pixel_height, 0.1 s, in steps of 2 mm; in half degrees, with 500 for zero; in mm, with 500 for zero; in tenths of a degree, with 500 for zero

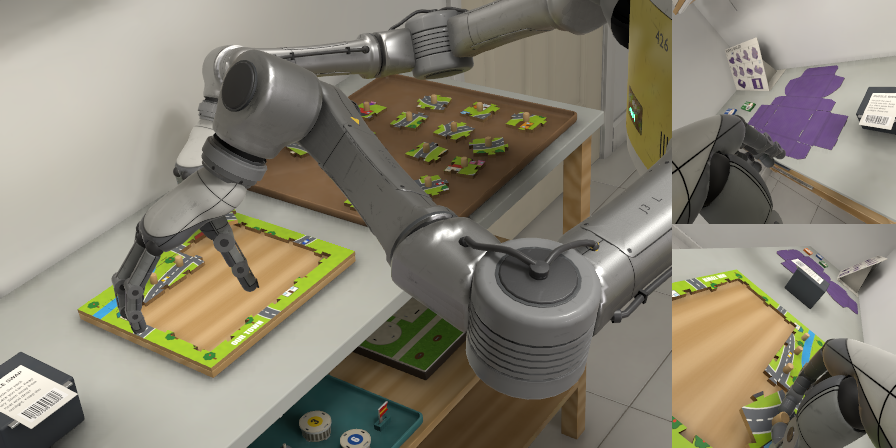R -288 906 1559, -1 100 -1, -54 -2 -84, 0, tips 18 39 122, 19 63 124, 7 47 74, -11 45 66. L -216 652 962, 1 100 0, 94 0 35, 104, tips 9 10 133, 25 -112 135, 6 -113 135, -11 -113 131. Base. Camera 1764, -5 52 85, 100 10 0

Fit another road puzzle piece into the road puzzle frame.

R206219429500475500499t500503500i500497498m500500500r500500500 L190292556 B500500500
